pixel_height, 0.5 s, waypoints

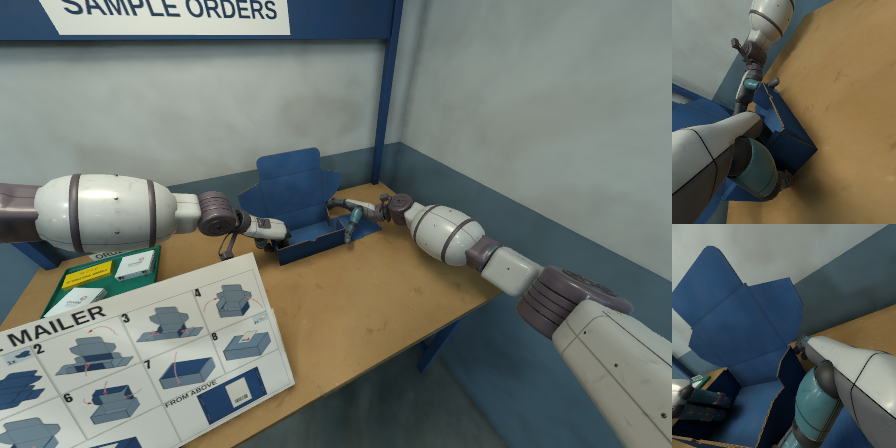R -17 527 624, -81 46 -37, -41 0 91, 119, tips 20 -45 129, 30 159 131, 5 160 132. L -206 542 524, -14 94 31, -91 0 -40, 3, tips 22 -48 152, 30 -72 154, 6 -72 152. Base. Head 3 40. Camera 568, 0 64 77, 100 0 0

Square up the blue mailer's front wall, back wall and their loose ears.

R330224039500501500500t501516514i500491508m500484515 L274246025500500500504t500502500i500497500m500497500 B500500500
